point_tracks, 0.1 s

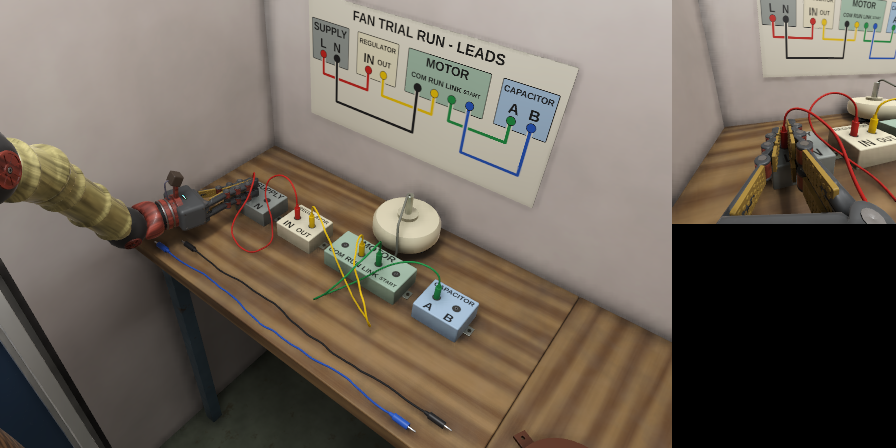R -198 -85 1171, 79 -33 51, 61 52 -60, 11. Base. Camera 1597, 1 -75 -66
0: (197.8, 201.8, 1.110)
1: (243.7, 181.9, 1.181)
2: (250.7, 188.5, 1.162)
base: (0.000, 0.000, 0.000)

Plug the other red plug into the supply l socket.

0: (197.8, 201.4, 1.109)
1: (242.5, 180.3, 1.183)
2: (252.0, 189.2, 1.158)
